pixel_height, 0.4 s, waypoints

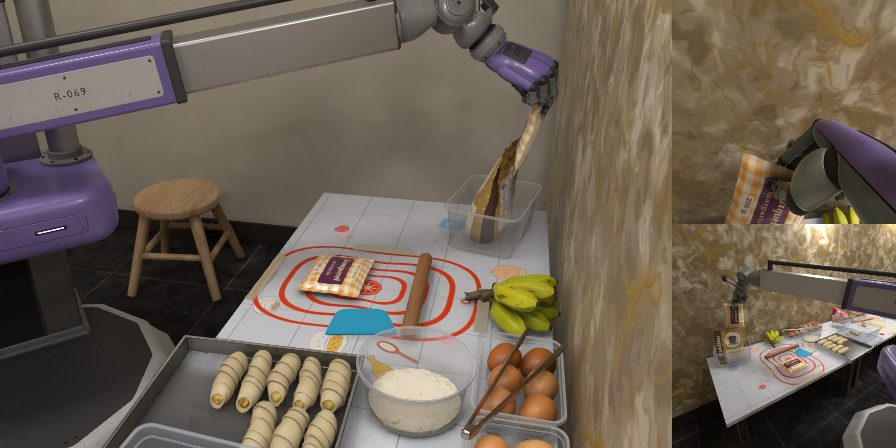R 348 296 1062, 37 88 31, 75 -9 -65, 1, tips 12 35 122, 24 51 120, 7 51 124, -8 29 65, -17 31 56. Camera 589, -1 44 90, 100 3 0

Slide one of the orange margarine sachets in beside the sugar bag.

R530152195496504499499t504514495i499496499m499490495r500500498l501500501
